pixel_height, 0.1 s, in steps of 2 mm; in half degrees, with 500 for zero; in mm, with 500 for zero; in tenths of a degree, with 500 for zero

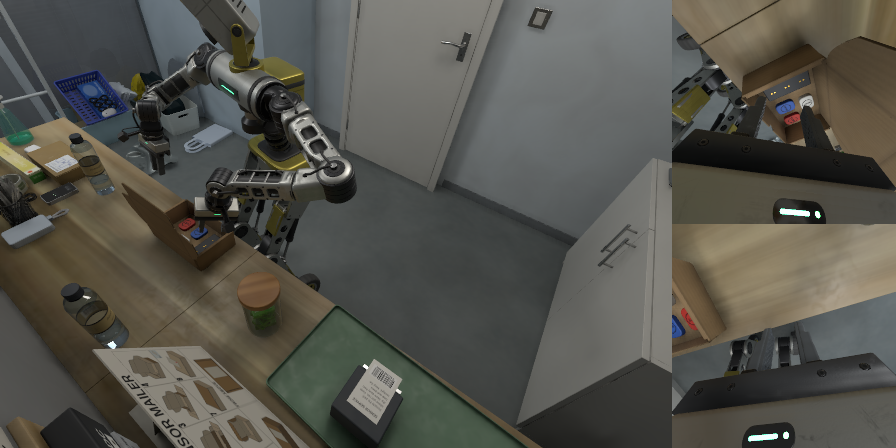R -577 736 937, -12 98 -13, -76 0 65, 30. L -316 725 660, -33 93 13, -90 -28 -33, 49. Base. Camera 1602, 5 72 69, 100 -7 0

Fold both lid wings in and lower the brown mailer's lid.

R158177431500498500500 L215235444522468508500
